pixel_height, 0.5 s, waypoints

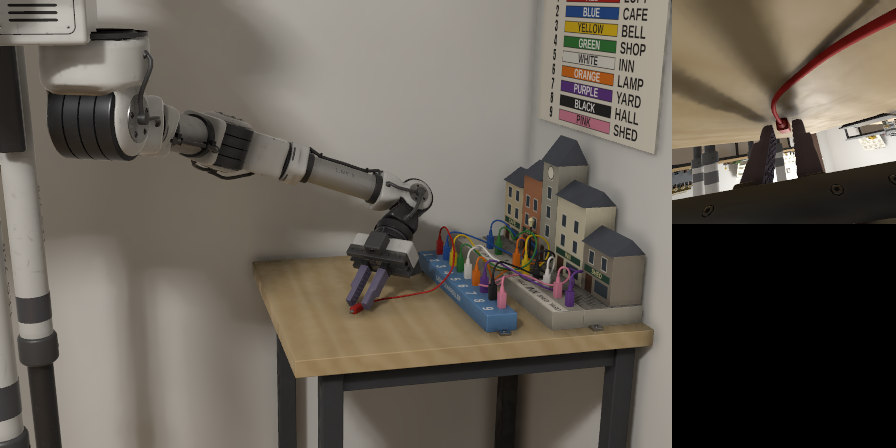R 41 499 1397, -42 61 -68, 85 0 -53, 19. Base. Camera 517, 0 25 97, 100 0 0

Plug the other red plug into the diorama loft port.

R359301014500500500481
